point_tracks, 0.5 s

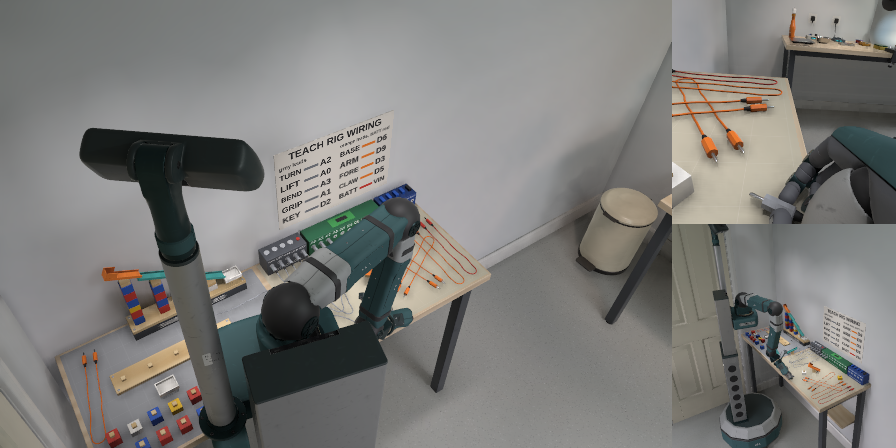R 172 277 1764, -11 17 98, 98 -12 14, 0, tips 18 36 105, 19 57 107, 7 44 68. Base. Camera 1449, 1 -70 -71
0: (401.5, 315.1, 1.646)
1: (389.2, 316.1, 1.762)
2: (395.7, 315.2, 1.765)
3: (0.018, 0.036, 0.105)
4: (0.019, 0.057, 0.107)
5: (0.007, 0.044, 0.068)
base: (0.000, 0.000, 0.000)

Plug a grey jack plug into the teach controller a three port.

0: (396.3, 302.3, 1.618)
1: (383.2, 304.5, 1.734)
2: (389.7, 303.3, 1.737)
3: (0.019, 0.041, 0.104)
4: (0.020, 0.051, 0.104)
5: (0.007, 0.045, 0.063)
